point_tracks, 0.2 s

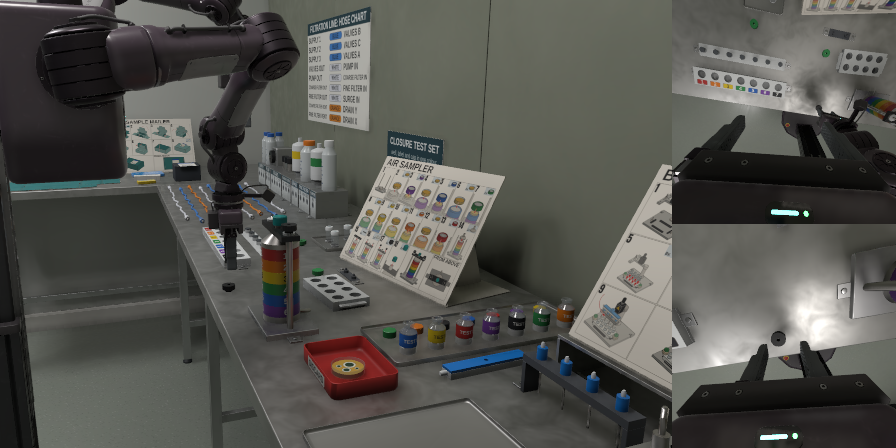R -232 81 1318, -1 97 22, 26 22 -94, 45. L -234 -249 1444, -1 97 23, 43 21 -88, 110. Base. Camera 454, 1 -97 -23
0: (227.8, 206.3, 1.291)
1: (228.3, 255.8, 1.349)
2: (231.1, 264.0, 1.287)
10: (236.6, 68.4, 1.417)
11: (246.0, 121.3, 1.387)
12: (230.7, 118.3, 1.502)
base: (0.000, 0.000, 0.000)

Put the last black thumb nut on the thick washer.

0: (225.1, 213.4, 1.304)
1: (224.9, 262.3, 1.361)
2: (229.2, 270.6, 1.300)
10: (236.6, 68.2, 1.417)
11: (246.1, 121.2, 1.386)
12: (230.8, 118.2, 1.501)
